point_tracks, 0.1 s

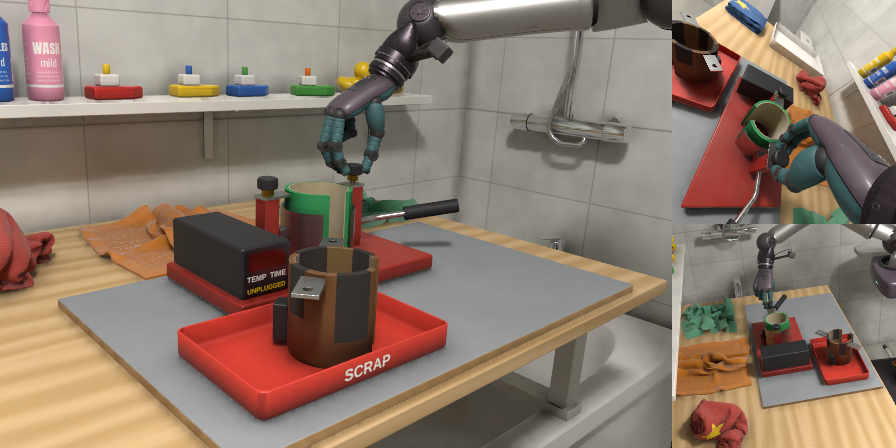R 26 -88 941, -2 96 27, -92 8 -38, 21, tips 15 28 124, 24 64 125, 6 64 125, -10 43 56, -22 42 51. Camera 324, 4 -96 -26
0: (354.8, 82.4, 0.909)
1: (364.9, 163.7, 0.949)
2: (339.7, 165.1, 0.934)
3: (0.015, 0.028, 0.124)
4: (0.024, 0.064, 0.125)
5: (0.006, 0.064, 0.125)
6: (-0.010, 0.043, 0.056)
7: (-0.022, 0.042, 0.051)

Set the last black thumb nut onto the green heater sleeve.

0: (356.1, 84.7, 0.911)
1: (361.7, 167.1, 0.940)
2: (344.3, 166.1, 0.944)
3: (0.015, 0.043, 0.120)
4: (0.023, 0.058, 0.123)
5: (0.006, 0.057, 0.123)
7: (-0.021, 0.042, 0.051)
